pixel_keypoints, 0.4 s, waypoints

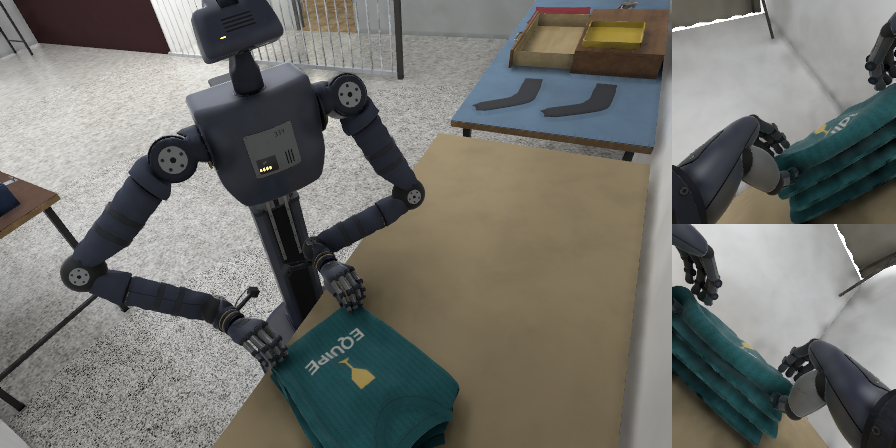R -131 308 978, 66 74 -11, 37 -46 -81, 32, tips 14 23 124, 21 70 125, 4 70 125, -12 69 121, -27 70 110. L 31 210 1049, 45 86 -24, -15 33 93, 31, tips 16 -24 124, 21 -70 125, 4 -69 125, -13 -69 122, -28 -70 109. Base. Camera 942, -15 -74 -66

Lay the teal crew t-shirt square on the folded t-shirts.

R409636501440697498445691504t500502501i500498501m500499500r500500500l500501500 L489559501509624497512621504t499499500i501501500m500500500r500500500l500500501 B500500500
